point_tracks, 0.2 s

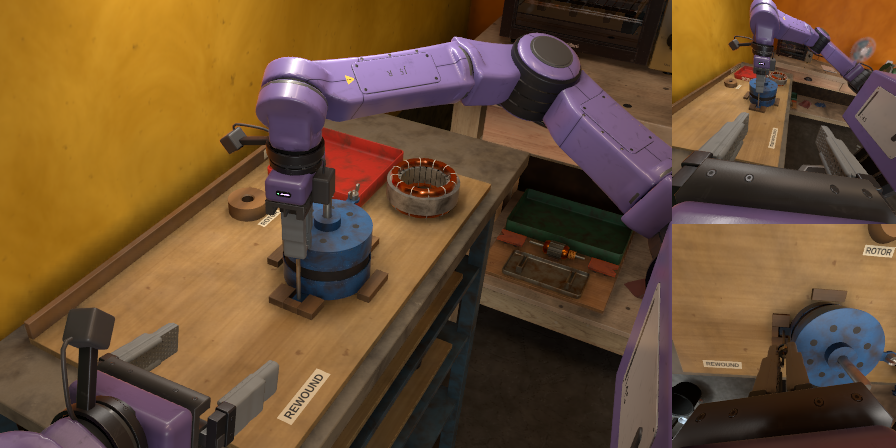R -50 25 938, -1 81 59, 26 -56 78, 12. L -105 119 622, 44 -27 86, 89 26 -38, 94. Camera 682, 2 -81 -58
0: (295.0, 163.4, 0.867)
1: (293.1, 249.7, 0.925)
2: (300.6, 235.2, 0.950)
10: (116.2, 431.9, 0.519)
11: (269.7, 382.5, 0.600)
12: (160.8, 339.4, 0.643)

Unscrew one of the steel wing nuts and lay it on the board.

0: (294.9, 163.6, 0.867)
1: (296.1, 247.2, 0.930)
2: (297.5, 237.9, 0.946)
10: (116.4, 431.9, 0.518)
11: (269.9, 382.5, 0.600)
12: (160.9, 339.4, 0.643)
